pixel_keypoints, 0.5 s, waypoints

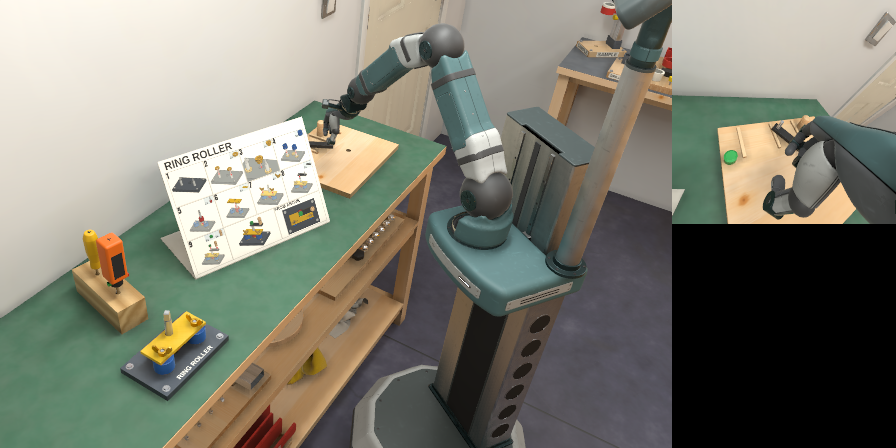R -28 -248 1945, -29 84 46, -20 -52 83, 20, tips 16 22 106, 17 72 108, 6 43 75. Base. Camera 1133, 7 -78 -62

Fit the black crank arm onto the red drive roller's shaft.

R489321574480377573477367575t500500500i500500500m500500500 B500500500
